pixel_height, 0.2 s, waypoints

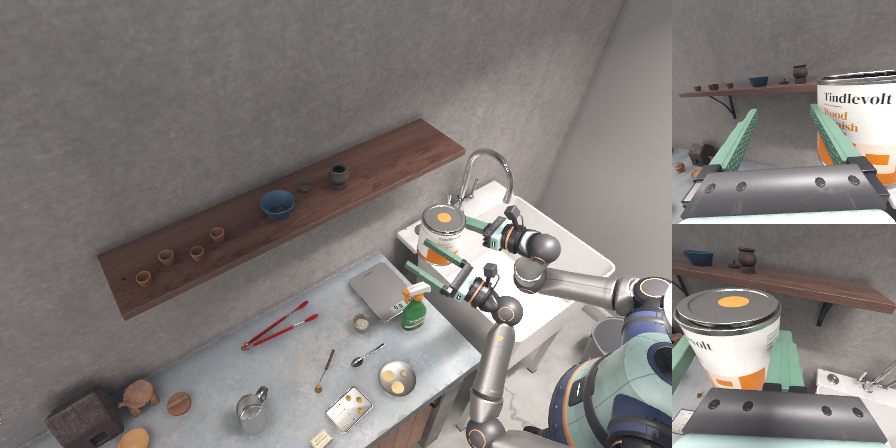R 300 837 821, -73 23 65, 66 0 75, 0. L 195 835 698, -79 -14 60, 60 0 80, 77. Camera 1384, 0 72 69, 100 1 0

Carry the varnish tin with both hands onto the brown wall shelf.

R453204597501494501500 L421238599502511501503
